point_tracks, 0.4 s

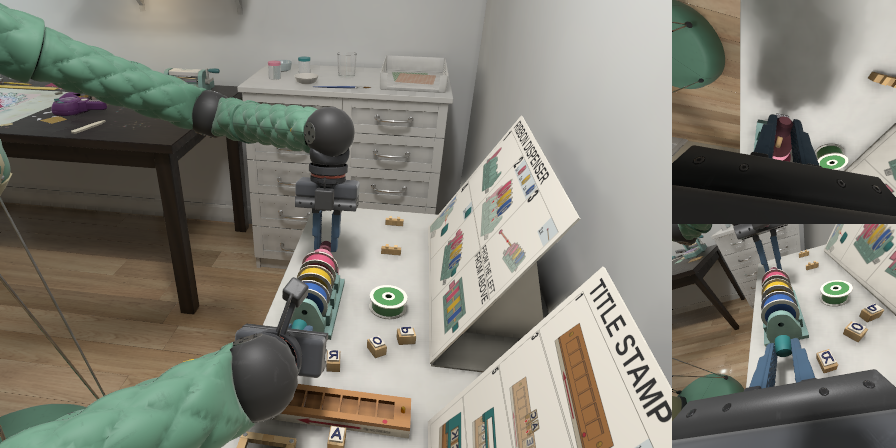R -57 159 740, 13 -1 99, 99 9 -13, 21. L -19 37 950, -3 95 30, 99 8 -13, 20. Base. Camera 549, 1 -87 -49
0: (275.9, 353.7, 0.621)
1: (282.4, 330.4, 0.742)
2: (309.9, 333.6, 0.737)
10: (327.0, 180.3, 0.915)
11: (335.8, 243.8, 0.948)
12: (314.5, 242.1, 0.953)
base: (0.000, 0.000, 0.000)

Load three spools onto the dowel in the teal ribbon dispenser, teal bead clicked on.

0: (275.8, 353.5, 0.621)
1: (286.1, 330.6, 0.741)
2: (305.8, 332.9, 0.738)
10: (308.7, 182.8, 0.918)
11: (331.2, 243.5, 0.943)
12: (316.4, 245.8, 0.951)
